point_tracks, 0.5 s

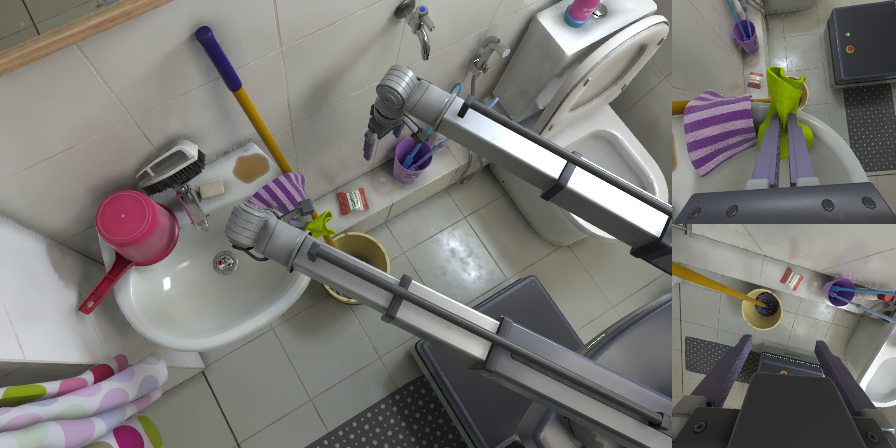R 107 -186 1141, -2 29 96, 76 -61 20, 80. L -68 16 1052, 35 6 93, 49 84 -24, 8. Camera 1930, 2 -29 -96
0: (387.8, 117.2, 1.026)
1: (365.1, 155.5, 1.131)
2: (397.2, 130.5, 1.151)
10: (277.4, 227.6, 0.940)
11: (306.4, 235.8, 1.049)
12: (300.3, 224.9, 1.056)

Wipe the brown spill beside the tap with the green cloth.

0: (387.7, 117.2, 1.026)
1: (365.1, 155.5, 1.131)
2: (397.2, 130.5, 1.151)
10: (260.9, 242.2, 0.908)
11: (296.2, 222.6, 1.007)
12: (286.4, 216.0, 1.011)
